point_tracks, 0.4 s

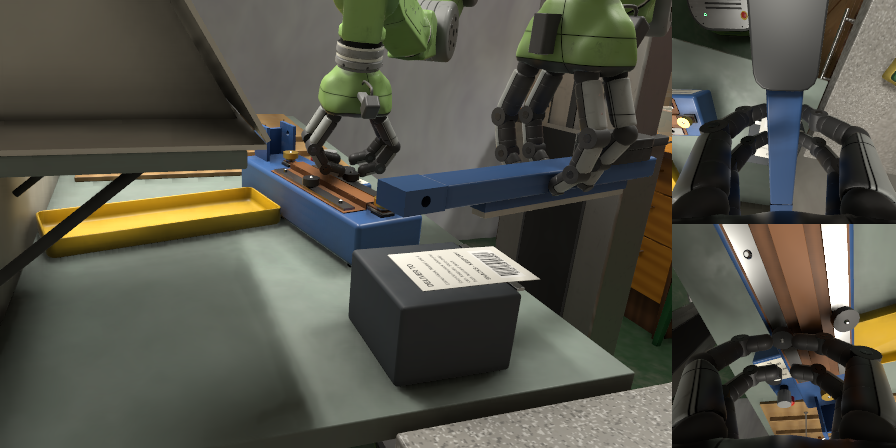R 15 -72 823, -9 86 50, -97 3 -23, 17, tips 18 -18 130, 18 16 129, -18 14 129, -18 -13 129. L 196 -48 535, -5 94 35, 52 32 -79, 29, tips 19 22 146, 18 -23 146, -18 -23 146, -18 22 146. Base. Camera 292, 5 -94 -35
0: (355.0, 87.4, 0.763)
1: (358.7, 171.2, 0.827)
2: (332.8, 171.4, 0.819)
3: (0.018, -0.018, 0.130)
4: (0.018, 0.016, 0.129)
5: (-0.018, 0.014, 0.129)
6: (-0.018, -0.013, 0.129)
10: (576.6, 32.1, 0.493)
11: (573.4, 177.7, 0.516)
12: (530.0, 164.1, 0.554)
13: (0.019, 0.022, 0.146)
14: (0.018, -0.023, 0.146)
15: (-0.018, -0.023, 0.146)
16: (-0.018, 0.022, 0.146)
base: (0.000, 0.000, 0.000)

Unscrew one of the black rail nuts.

0: (355.8, 87.2, 0.763)
1: (350.3, 170.7, 0.826)
2: (336.8, 171.7, 0.817)
3: (0.018, -0.010, 0.127)
4: (0.018, 0.005, 0.125)
5: (-0.018, 0.005, 0.126)
6: (-0.018, -0.006, 0.126)
10: (576.8, 31.0, 0.493)
11: (566.8, 174.7, 0.521)
12: (536.3, 165.2, 0.548)
13: (0.019, -0.010, 0.130)
14: (0.018, 0.024, 0.116)
15: (-0.018, 0.023, 0.117)
16: (-0.018, -0.023, 0.118)
